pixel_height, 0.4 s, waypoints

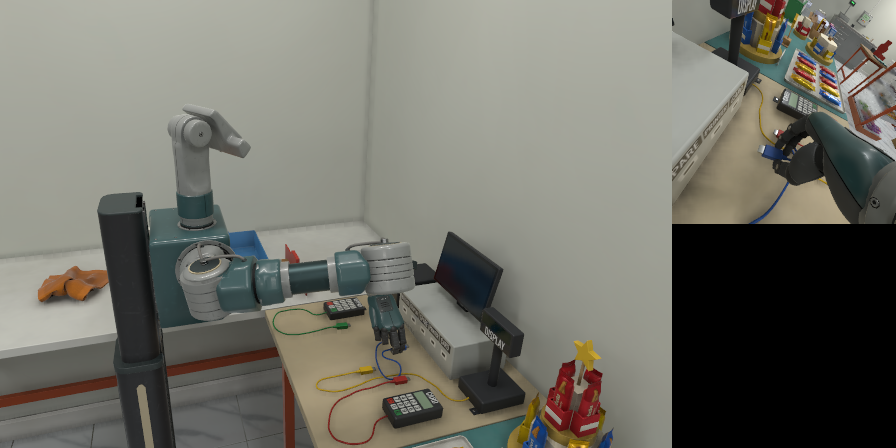R 167 764 1071, 14 99 4, 22 1 -98, 12, tips 15 32 124, 24 60 126, 6 58 125, -10 43 56, -22 41 51. Base. Camera 825, 1 38 93, 100 -2 0

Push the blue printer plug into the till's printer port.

R406343060500500500488t501507497i499494498m500499499r500500500l500500500 B500500501
